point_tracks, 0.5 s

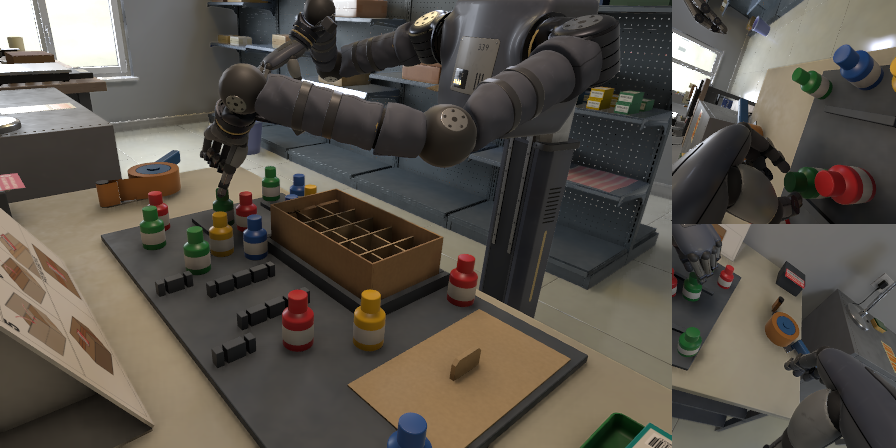R -132 -292 1119, -3 91 41, -91 15 -38, 96, tips 15 -12 123, 21 106 124, 4 106 125, -13 107 122, -28 104 102. L -208 -70 872, -35 87 34, 15 41 -90, 13, tips 16 -27 124, 16 -66 125, 6 -44 74, -10 -40 66, -21 -39 59. Base. Camera 386, 3 -91 -41
0: (278.0, 45.2, 1.070)
1: (302.3, 98.2, 1.142)
2: (255.3, 100.5, 1.097)
3: (0.015, -0.012, 0.123)
4: (0.021, 0.106, 0.124)
5: (0.004, 0.106, 0.125)
6: (-0.013, 0.107, 0.122)
7: (-0.028, 0.104, 0.102)
10: (240.4, 123.3, 0.832)
11: (221.3, 187.9, 0.857)
12: (222.5, 181.8, 0.887)
13: (0.016, -0.027, 0.124)
14: (0.016, -0.066, 0.125)
15: (0.006, -0.044, 0.074)
16: (-0.010, -0.040, 0.066)
17: (-0.021, -0.039, 0.059)
base: (0.000, 0.000, 0.000)

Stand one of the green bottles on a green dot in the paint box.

0: (278.1, 45.2, 1.070)
1: (302.3, 98.2, 1.142)
2: (255.3, 100.5, 1.097)
10: (240.4, 125.7, 0.834)
11: (221.5, 188.8, 0.865)
12: (222.2, 185.2, 0.883)
13: (0.015, -0.034, 0.123)
14: (0.015, -0.058, 0.124)
15: (0.006, -0.044, 0.073)
16: (-0.010, -0.040, 0.065)
